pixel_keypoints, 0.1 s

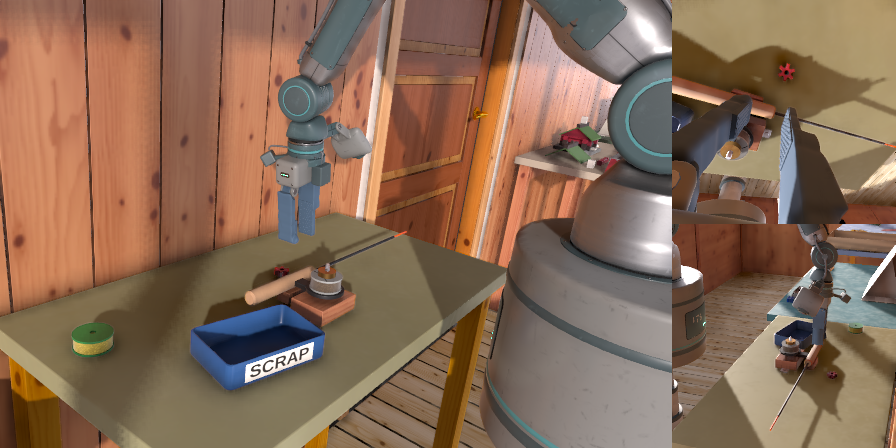R -58 9 1048, -3 90 43, 54 -34 77, 40. Camera 466, 11 -94 -32

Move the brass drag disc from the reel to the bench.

R485424455475528455490508460
